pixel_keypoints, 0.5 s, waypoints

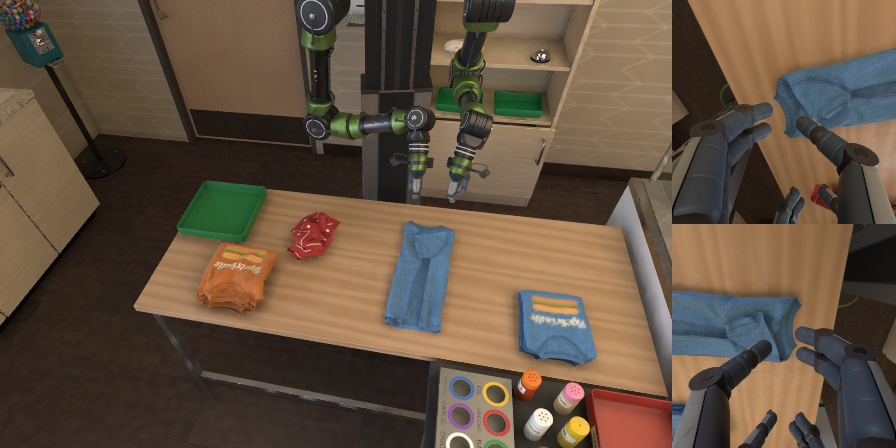R 257 -108 1456, 6 68 73, 12 -73 67, 23, tips 0 -21 145, 12 19 147, -12 19 146. L 382 -94 1433, 6 68 73, -56 63 -54, 24, tips 0 21 146, 12 -20 147, -12 -20 147. Base. Camera 1190, -6 -68 -73

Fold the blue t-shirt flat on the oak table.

R576453566574496566575485560t500501500i500499500m500499500 L616460563609503562613494558t500499500i500501500m500501500 B500500500
